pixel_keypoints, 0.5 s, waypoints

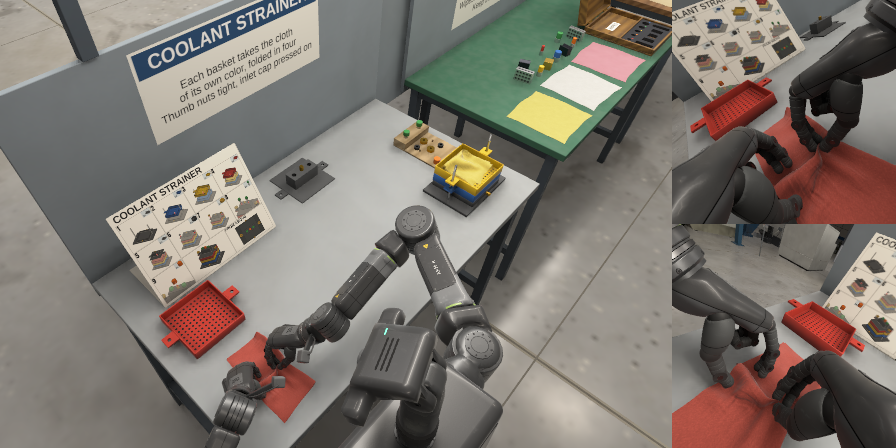R -145 359 1234, -16 82 55, -92 -33 22, 0, tips 16 42 123, 23 57 125, 6 57 124, -10 43 56, -22 42 51. L -193 402 1207, 24 50 83, 45 70 -55, 34, tips 16 -23 124, 23 -71 125, 7 -72 125, -10 -40 66, -21 -39 59. Base. Camera 1188, 0 -66 -75

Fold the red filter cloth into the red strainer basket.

R447659500t501511496i499493497m500496498r500499500l501500500 L403722502424746508420732496t500481496i500510498m500509498r500500496l501499496 B500500500
